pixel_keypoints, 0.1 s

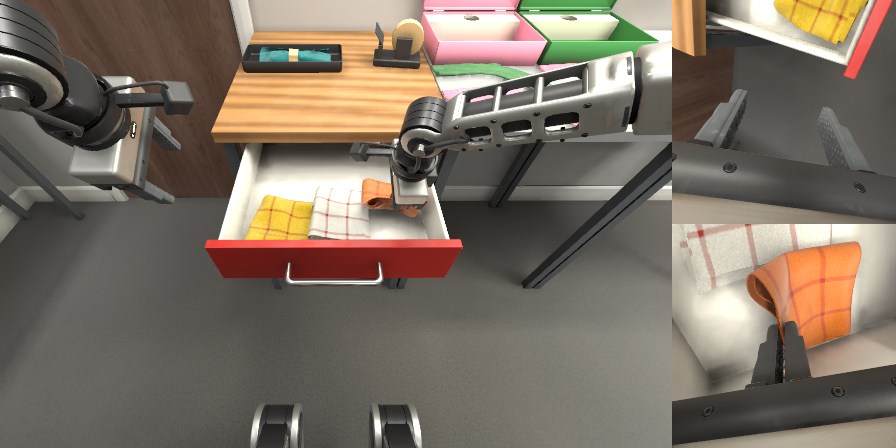R 118 -46 586, 0 39 92, -1 -92 39, 4. L -238 -75 416, 0 22 98, 1 98 -22, 70. Base. Head 0 52. Camera 1172, 0 -62 -79

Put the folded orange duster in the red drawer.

R572419509559479505558466503 L265348501 B500500500
